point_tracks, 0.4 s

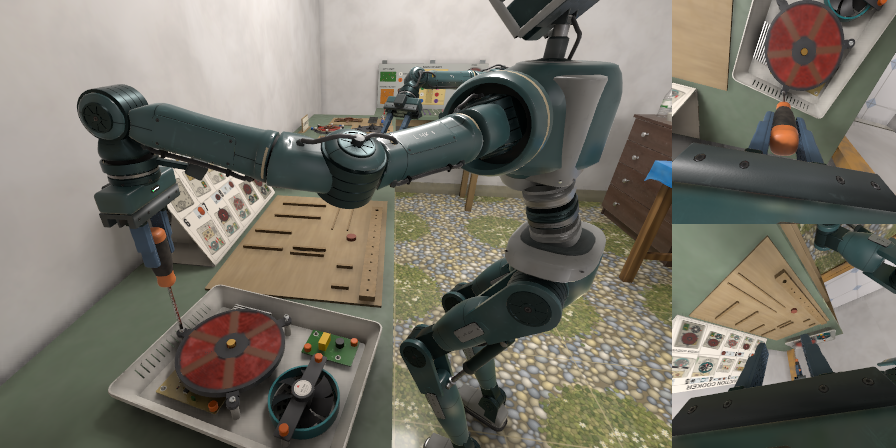R 178 -291 1080, -40 90 -19, 83 26 -50, 46. L -273 44 524, 1 88 48, -12 48 -87, 29. Base. Camera 1275, -1 -88 -47
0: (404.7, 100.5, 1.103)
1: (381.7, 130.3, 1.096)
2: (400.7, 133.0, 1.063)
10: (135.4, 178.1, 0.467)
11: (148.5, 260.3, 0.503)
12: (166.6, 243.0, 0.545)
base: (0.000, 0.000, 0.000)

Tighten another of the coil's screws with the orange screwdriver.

0: (404.6, 100.5, 1.103)
1: (381.6, 130.3, 1.096)
2: (400.6, 133.0, 1.063)
10: (134.4, 180.3, 0.468)
11: (144.1, 256.5, 0.517)
12: (169.5, 250.2, 0.532)
